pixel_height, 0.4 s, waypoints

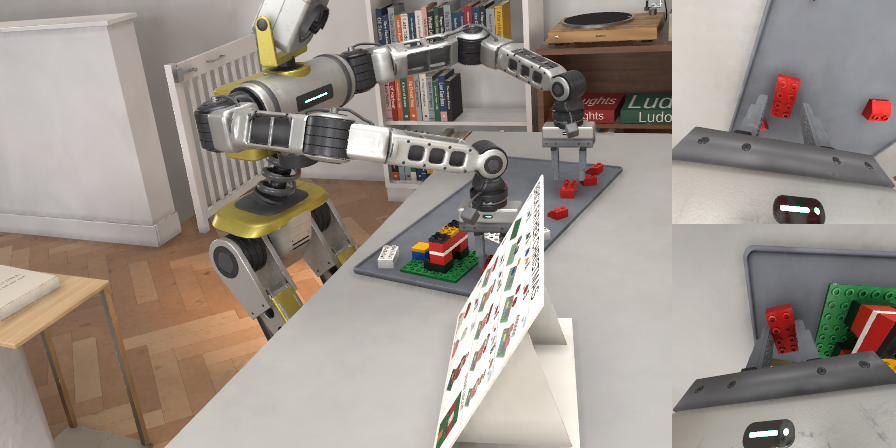R 215 685 1365, 0 100 0, -93 0 36, 30. L 458 665 1731, 0 100 0, -92 0 39, 46. Base. Camera 717, -5 38 92, 99 13 0

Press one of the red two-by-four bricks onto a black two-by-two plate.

R476228103500509500471 L568174052 B500500500
